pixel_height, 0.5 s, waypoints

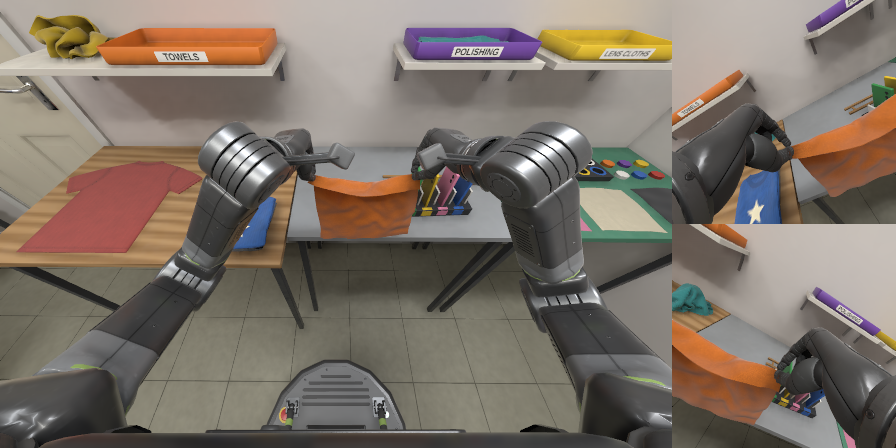R 165 289 373, -17 91 37, -1 -38 93, 0, tips 15 39 124, 17 53 124, 7 45 67, -10 42 60, -22 41 54. L -51 289 371, 17 92 36, 1 37 -93, 0, tips 16 -38 123, 17 -53 124, 6 -45 63, -10 -43 56, -22 -42 51. Base. Head 0 47. Camera 566, 0 78 63, 100 0 0

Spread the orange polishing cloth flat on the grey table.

R393182247490500503500t500502499i500498499m500500500r500500500l501500499 L294182245491501500501t501492497i501507497m500501500r500501500l500500500 B500500500
